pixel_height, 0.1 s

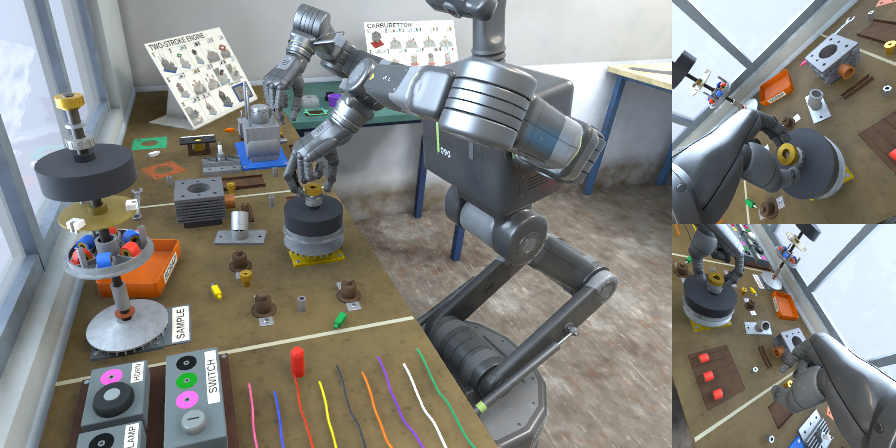R -108 348 1105, 0 100 0, -63 0 -78, 11, tips 15 28 124, 15 65 125, 6 43 74, -10 40 66, -21 39 59. L -38 407 854, 1 100 0, 97 0 23, 39, tips 15 -20 125, 23 -74 125, 7 -74 125, -10 -40 65, -22 -39 59. Base. Camera 555, 1 50 87, 100 -1 0

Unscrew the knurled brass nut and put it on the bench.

R287116207500500500501t500500500i500501500m500500500l501500499 L313186148501556500501t500500500i500500500m500500500r500500500l500500500
